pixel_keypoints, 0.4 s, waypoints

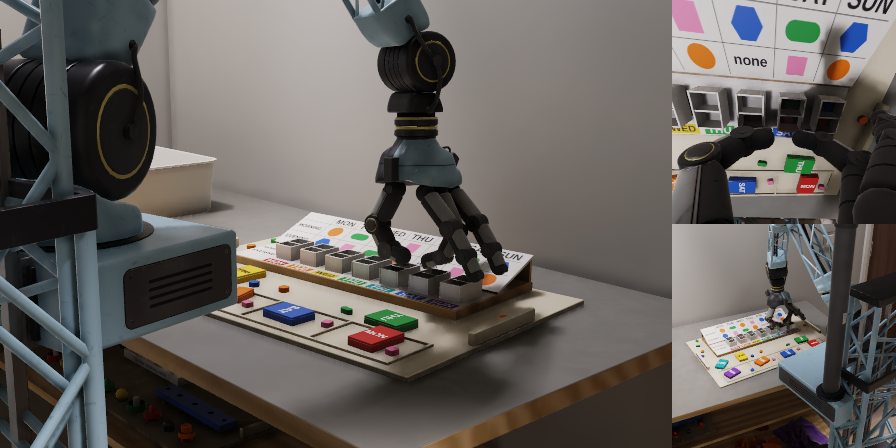R 112 55 1312, 1 99 13, 76 7 -65, 21, tips 0 -24 158, 30 114 165, 0 20 161, -30 114 165. Camera 1199, 0 -98 -22

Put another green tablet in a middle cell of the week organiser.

R505468459502598460524601462t500501500i500512492m500500500r500510492
